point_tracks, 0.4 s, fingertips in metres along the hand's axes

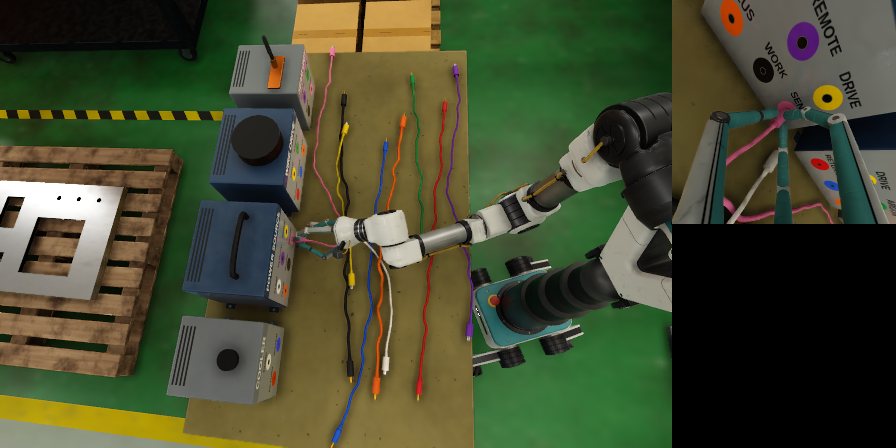R -102 42 1099, -80 12 58, -22 -97 -10, 11, tips 0 -16 198, 6 2 197, -12 5 198. Base. Camera 1089, -12 -32 -94
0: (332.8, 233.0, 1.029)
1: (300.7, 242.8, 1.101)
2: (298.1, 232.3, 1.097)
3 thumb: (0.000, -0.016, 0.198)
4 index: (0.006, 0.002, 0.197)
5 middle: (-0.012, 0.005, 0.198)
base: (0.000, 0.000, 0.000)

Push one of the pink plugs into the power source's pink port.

0: (333.6, 233.0, 1.030)
1: (301.3, 243.0, 1.101)
2: (298.6, 231.7, 1.098)
3 thumb: (0.000, -0.017, 0.198)
4 index: (0.008, 0.003, 0.197)
5 middle: (-0.013, 0.005, 0.198)
